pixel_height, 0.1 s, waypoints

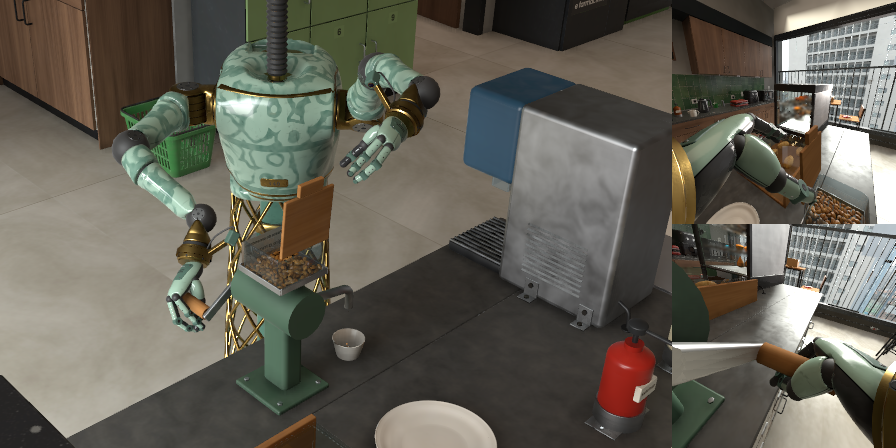R -211 993 1392, 40 83 -40, -71 1 -70, 0, tips 11 42 101, 17 36 103, 3 41 103. L 46 657 1364, -73 62 -28, -16 25 96, 74, tips 13 5 104, 17 -80 107, 4 -84 106. Camera 1083, 2 49 87, 100 -3 0

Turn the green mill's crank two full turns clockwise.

R230326055498500498501t508529479i497479485m501490494 L350166428500500500501t500501500i500497499m500500500
